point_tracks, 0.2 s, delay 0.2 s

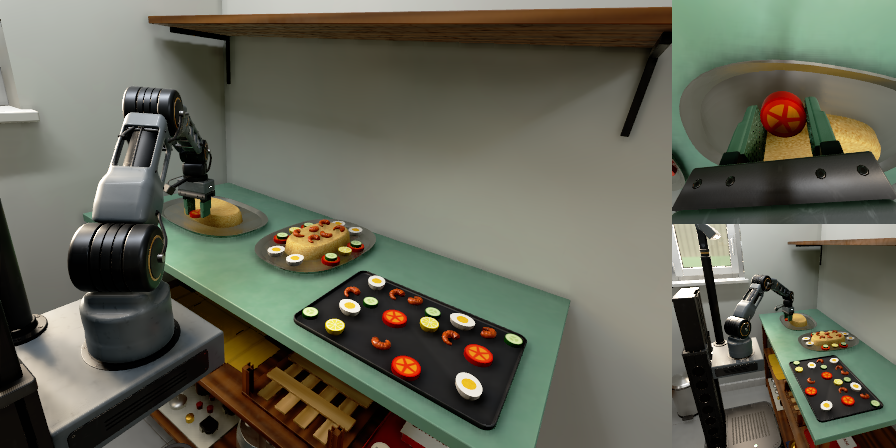R -432 -41 1156, -8 92 38, -95 -18 24, 43. Base. Camera 495, 8 -92 -38
0: (194.5, 172.5, 1.111)
1: (205.8, 211.7, 1.148)
2: (188.3, 208.2, 1.163)
base: (0.000, 0.000, 0.000)

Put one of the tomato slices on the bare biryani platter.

0: (195.6, 179.1, 1.123)
1: (206.6, 217.5, 1.161)
2: (189.6, 214.1, 1.175)
